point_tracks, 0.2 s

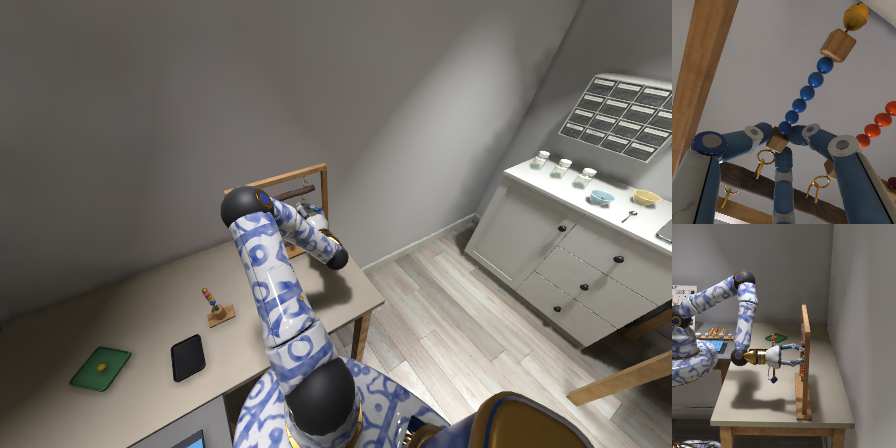R -119 -55 879, -48 -61 63, -88 31 -36, 17, tips 0 -21 146, 11 6 146, -13 7 146. Base. Camera 767, 0 -73 -68
0: (316.1, 228.5, 0.804)
1: (306.5, 206.1, 0.886)
2: (297.1, 209.0, 0.873)
3: (0.000, -0.021, 0.146)
4: (0.011, 0.006, 0.146)
5: (-0.013, 0.007, 0.146)
base: (0.000, 0.000, 0.000)

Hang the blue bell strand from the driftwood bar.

0: (316.2, 228.7, 0.803)
1: (306.8, 206.2, 0.886)
2: (297.0, 209.3, 0.872)
3: (0.000, -0.022, 0.146)
4: (0.013, 0.007, 0.147)
5: (-0.014, 0.008, 0.146)
